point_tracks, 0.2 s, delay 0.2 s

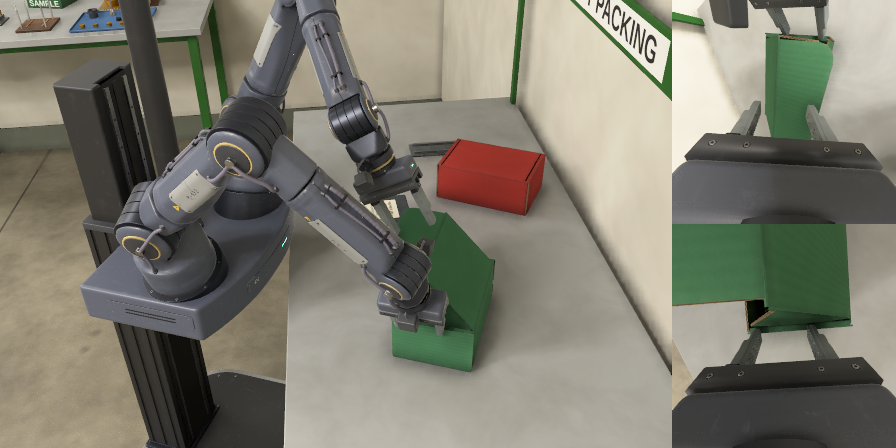R 149 180 1290, 21 48 85, 94 14 -31, 66. L 139 -2 1311, 49 80 35, -81 26 53, 65. Base. Camera 986, -6 -83 -56
0: (410.1, 296.6, 1.187)
1: (394.9, 318.4, 1.303)
2: (441.5, 327.3, 1.276)
10: (380.1, 168.1, 1.268)
11: (391.1, 228.1, 1.334)
12: (431.4, 216.0, 1.288)
base: (0.000, 0.000, 0.000)

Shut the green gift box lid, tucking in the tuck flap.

0: (410.1, 300.5, 1.193)
1: (394.6, 322.4, 1.308)
2: (441.1, 331.4, 1.281)
10: (375.5, 196.5, 1.294)
11: (386.4, 254.1, 1.359)
12: (425.7, 243.0, 1.314)
